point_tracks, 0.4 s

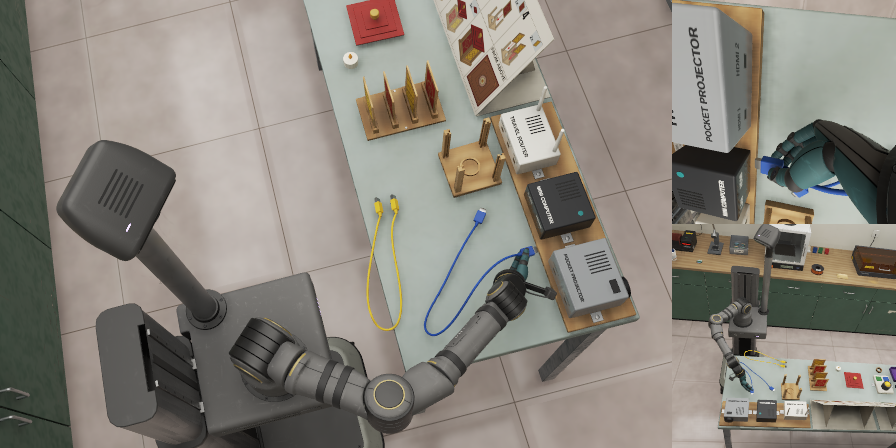R 412 69 1691, 42 -75 50, -10 51 85, 7, tips 13 29 104, 20 48 105, 4 49 105. Base. Camera 1705, -8 -36 -93
0: (506.4, 298.5, 1.630)
1: (525.2, 251.5, 1.679)
2: (521.5, 257.3, 1.702)
3: (0.013, 0.029, 0.104)
4: (0.020, 0.048, 0.105)
5: (0.004, 0.049, 0.105)
base: (0.000, 0.000, 0.000)

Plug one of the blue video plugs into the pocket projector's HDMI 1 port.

0: (507.5, 307.1, 1.636)
1: (526.4, 260.7, 1.686)
2: (523.7, 265.0, 1.703)
3: (0.014, 0.038, 0.101)
4: (0.019, 0.043, 0.103)
5: (0.004, 0.044, 0.103)
